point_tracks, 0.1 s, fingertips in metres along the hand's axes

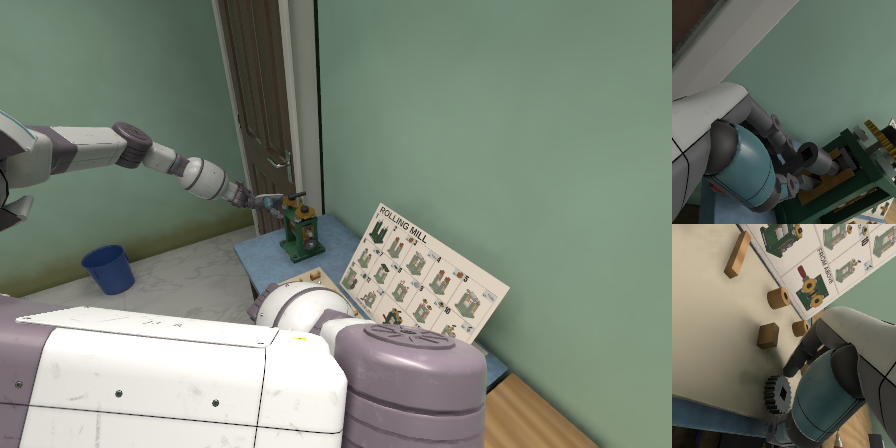R 13 378 679, 16 99 2, 97 -17 16, 34, tips 21 20 153, 21 96 155, 9 55 92. L -203 -35 1211, 52 60 -61, -85 30 -44, 12, tips 22 -40 153, 34 -72 155, 9 -73 154. Camera 721, -1 -83 -56
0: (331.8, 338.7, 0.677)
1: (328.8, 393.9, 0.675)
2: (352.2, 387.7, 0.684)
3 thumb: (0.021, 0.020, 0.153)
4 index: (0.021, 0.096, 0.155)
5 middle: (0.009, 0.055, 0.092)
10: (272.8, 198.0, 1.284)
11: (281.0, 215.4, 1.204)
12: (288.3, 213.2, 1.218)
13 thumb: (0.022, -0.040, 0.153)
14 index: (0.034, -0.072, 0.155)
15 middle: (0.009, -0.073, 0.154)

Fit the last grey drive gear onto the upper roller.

0: (331.7, 338.7, 0.676)
1: (329.3, 393.8, 0.675)
2: (351.5, 387.8, 0.683)
3 thumb: (0.021, 0.023, 0.153)
4 index: (0.021, 0.093, 0.155)
10: (272.8, 197.9, 1.284)
11: (282.2, 215.0, 1.206)
12: (286.9, 213.5, 1.215)
13 thumb: (0.025, -0.066, 0.144)
14 index: (0.032, -0.058, 0.150)
15 middle: (0.008, -0.061, 0.149)
